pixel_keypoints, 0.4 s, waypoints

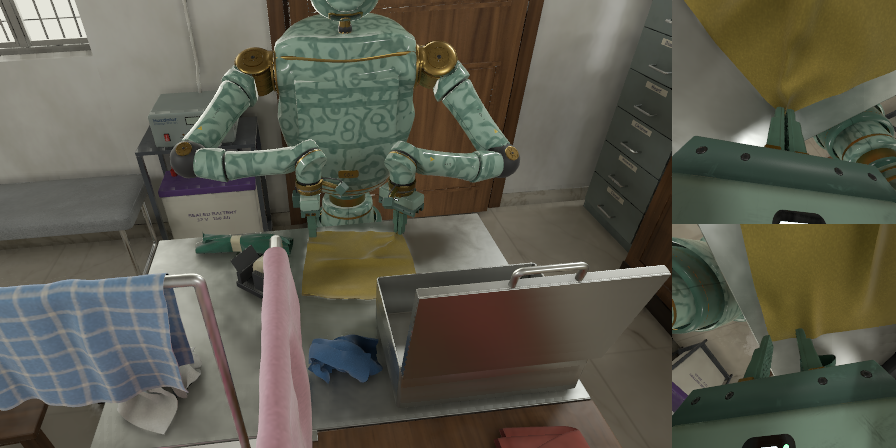R -62 11 1235, 3 81 59, 2 59 -81, 33. L 172 12 1245, 4 81 59, -74 -37 56, 2. Base. Camera 769, -3 -81 -59

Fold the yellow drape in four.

R473455509476502508476519508 L564449500558502502566508498 B500500500
